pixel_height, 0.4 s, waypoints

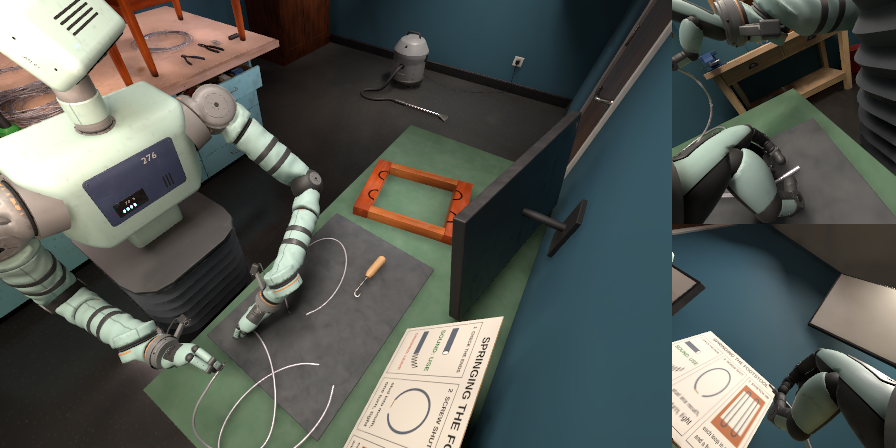R -214 655 189, 84 44 -31, 40 -90 -19, 0, tips 16 32 90, 16 43 92, 6 38 53. L -230 821 349, -31 93 17, 48 0 87, 10, tips 14 -23 90, 14 -55 92, 6 -37 62. Base. Camera 834, 1 76 66, 100 -1 0

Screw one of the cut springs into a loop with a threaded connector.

R221370179500500500501t500511495i503487490 L246326004500501500499t500499500i500501500m500500500 B500500500
